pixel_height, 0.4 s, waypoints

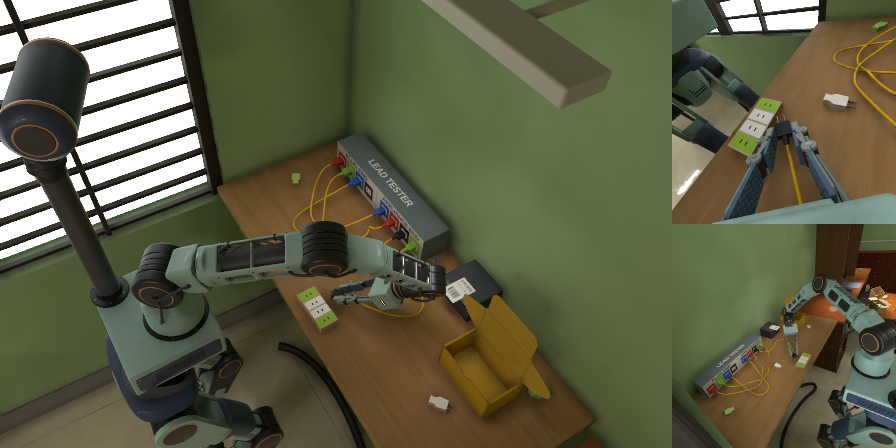R 41 1333 882, -71 64 29, 38 0 93, 26. Base. Camera 1378, 1 76 64, 100 -1 0

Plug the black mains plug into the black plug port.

R340266129494517496474 B500500500
